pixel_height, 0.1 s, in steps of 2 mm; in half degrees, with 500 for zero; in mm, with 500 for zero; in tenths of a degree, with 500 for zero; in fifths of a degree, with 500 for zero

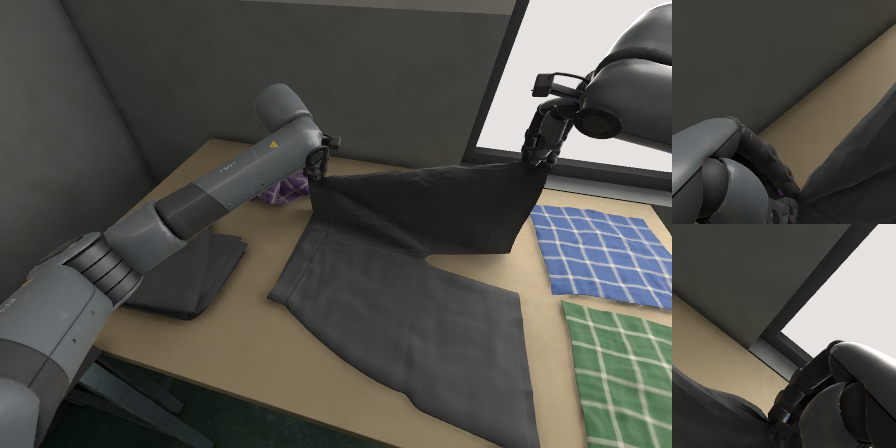R 344 291 452, 1 100 -1, 27 0 96, 0, tips 17 43 121, 25 59 125, 6 57 124, -13 52 121. L -44 414 572, 0 100 0, -27 0 -96, 0, tips 17 -45 120, 25 -58 124, 6 -57 124, -13 -53 121. Base. Head 5 45. Camera 1285, 0 71 71, 100 0 0

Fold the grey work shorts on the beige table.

R534158498500501500500t503520490i499484493m500493497r500501500 L316175436500500500500t503482492i499516494m500507497r500499500 B500500500 E501500
